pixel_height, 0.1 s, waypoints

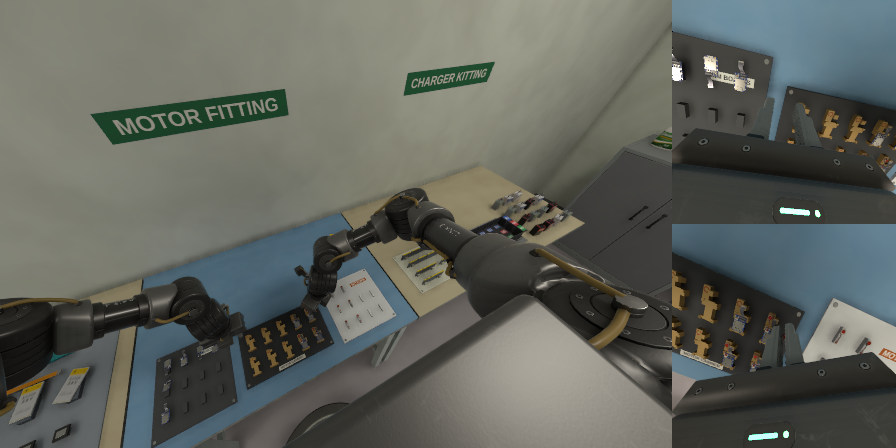R -81 748 352, -21 97 11, 47 0 88, 6. L -322 748 245, -7 99 13, 90 0 44, 28. Base. Camera 796, 0 71 70, 100 0 0

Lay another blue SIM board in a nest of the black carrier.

R291311037501503501501 L211343037494500497500 B500500500
